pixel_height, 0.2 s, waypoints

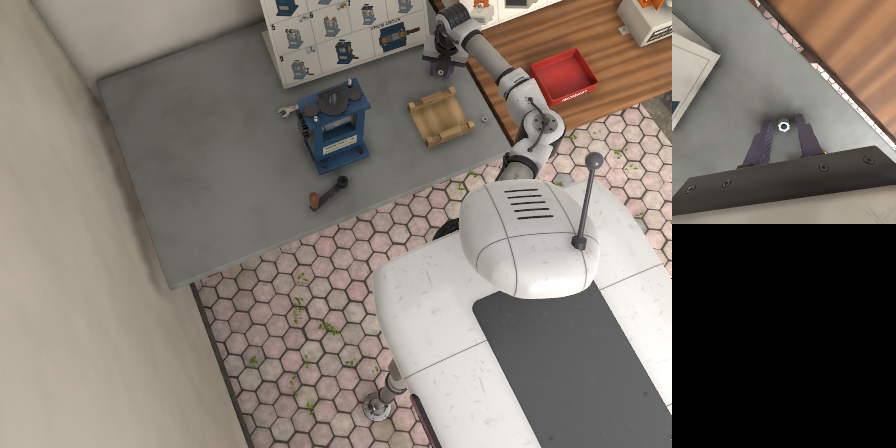R 263 1573 989, 0 100 0, 97 0 -23, 32. Base. Camera 1587, -1 94 34, 100 1 0

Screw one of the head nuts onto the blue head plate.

R440071013500500500468 B500500500
